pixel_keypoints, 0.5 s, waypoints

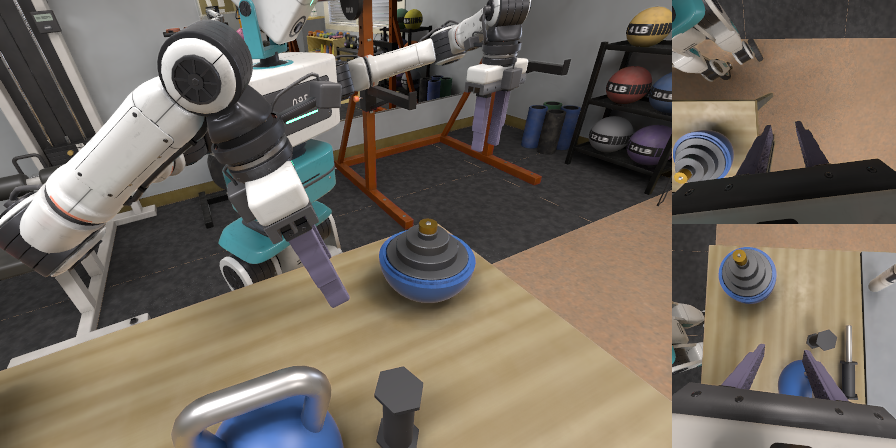R -11 61 431, 36 73 59, 28 52 -81, 70. L 340 -186 782, 8 83 56, 85 -35 39, 43. Base. Camera 506, -9 -83 -55

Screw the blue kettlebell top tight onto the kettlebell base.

R372601248403675301412792260 L657294499 B500500500
